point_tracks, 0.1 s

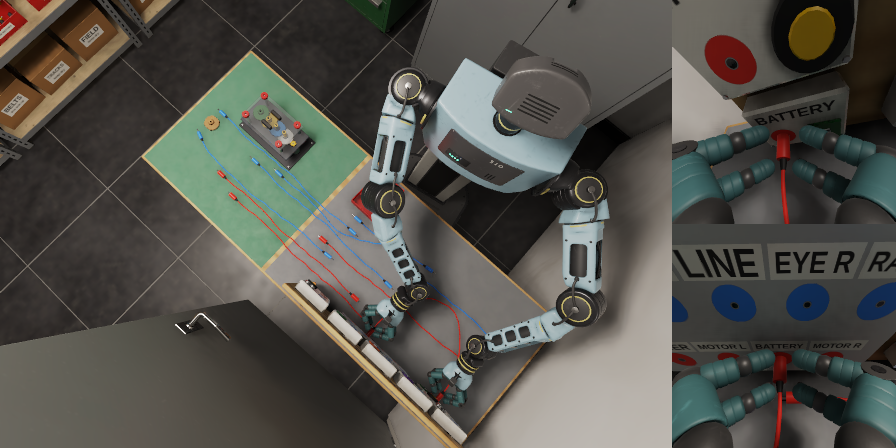R 107 340 1255, -59 71 38, -73 -67 10, 14, tips 19 -15 109, 19 15 109, -19 16 109, -19 -16 109. L 320 538 1232, -48 81 34, -69 -59 43, 24, tips 19 20 109, 19 -20 109, -19 -16 109, -19 16 110. Base. Camera 2213, 0 -15 -99
0: (393.4, 306.7, 1.209)
1: (372.6, 334.3, 1.253)
2: (364.7, 326.9, 1.256)
3: (0.019, -0.015, 0.109)
4: (0.019, 0.015, 0.109)
5: (-0.019, 0.016, 0.109)
6: (-0.019, -0.016, 0.109)
10: (460.7, 369.7, 1.191)
11: (432.3, 390.6, 1.241)
12: (443.7, 401.7, 1.222)
13: (0.019, 0.020, 0.109)
14: (0.019, -0.020, 0.109)
15: (-0.019, -0.016, 0.109)
16: (-0.019, 0.016, 0.110)
base: (0.000, 0.000, 0.000)

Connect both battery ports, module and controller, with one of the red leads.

0: (403.0, 297.7, 1.189)
1: (381.5, 326.1, 1.233)
2: (373.5, 318.6, 1.236)
3: (0.019, -0.014, 0.109)
4: (0.019, 0.014, 0.109)
5: (-0.019, 0.015, 0.109)
10: (471.8, 361.3, 1.173)
11: (443.2, 383.6, 1.221)
12: (453.6, 393.5, 1.204)
13: (0.019, 0.018, 0.110)
14: (0.019, -0.018, 0.109)
15: (-0.019, -0.016, 0.110)
16: (-0.019, 0.015, 0.109)
base: (0.000, 0.000, 0.001)
